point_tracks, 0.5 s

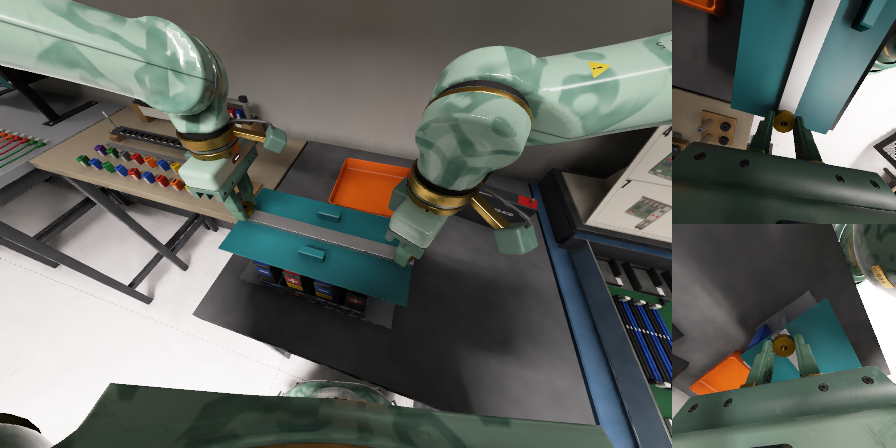R 112 40 348, 0 60 80, -64 61 -46, 29. L -164 -32 401, 0 60 80, -22 78 -59, 27. Base. Head 4 53. Camera 454, 0 -60 -80
0: (434.5, 193.9, 0.253)
1: (414.5, 238.5, 0.359)
2: (399.0, 259.3, 0.337)
10: (215.2, 146.7, 0.306)
11: (237.4, 215.1, 0.388)
12: (249.5, 196.0, 0.415)
base: (0.000, 0.000, 0.000)
head: (0.068, 0.925)

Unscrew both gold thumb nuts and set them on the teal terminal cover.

0: (434.7, 193.4, 0.252)
1: (421.5, 240.6, 0.357)
2: (391.8, 256.1, 0.340)
10: (215.6, 148.0, 0.306)
11: (230.2, 216.5, 0.388)
12: (255.5, 196.2, 0.417)
